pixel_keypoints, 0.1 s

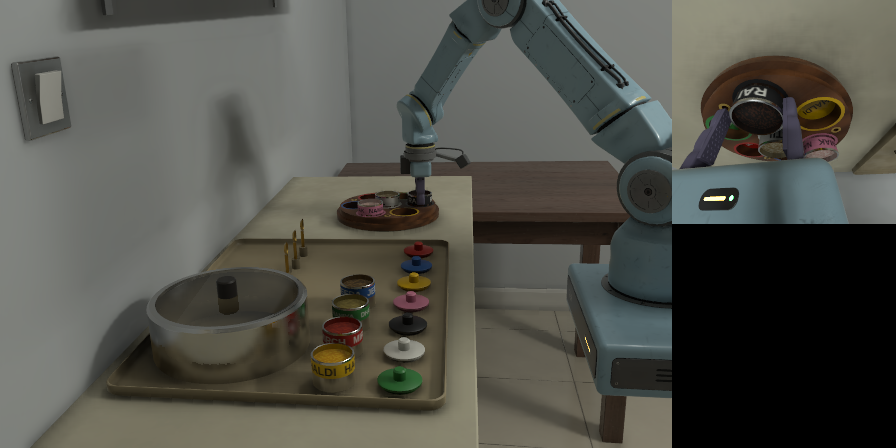R 185 -56 1502, 4 95 30, -7 30 -95, 63. Base. Camera 457, -5 -95 -30

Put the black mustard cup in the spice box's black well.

R583367493 B500500500
